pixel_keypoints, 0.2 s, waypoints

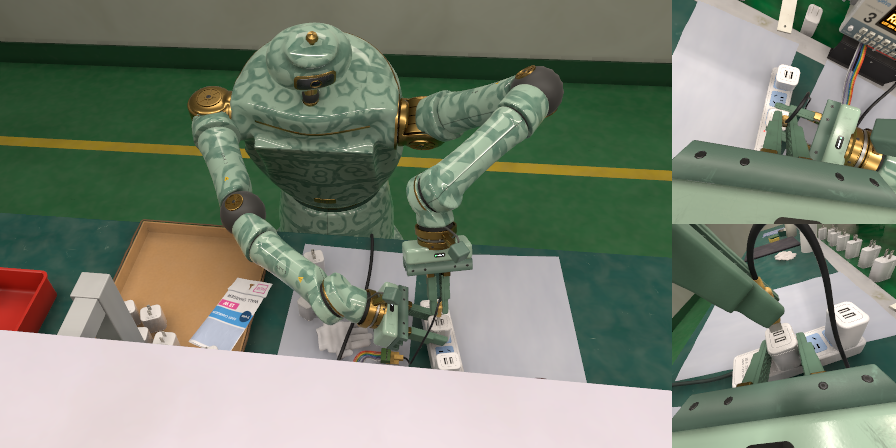R 189 193 1128, 93 29 22, -8 75 -66, 35. L 180 144 1078, 9 94 32, -99 10 -2, 8. Camera 1776, -4 -67 -74

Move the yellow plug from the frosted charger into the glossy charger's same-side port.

R542629499601628505602681493 L600531496596627496608625496
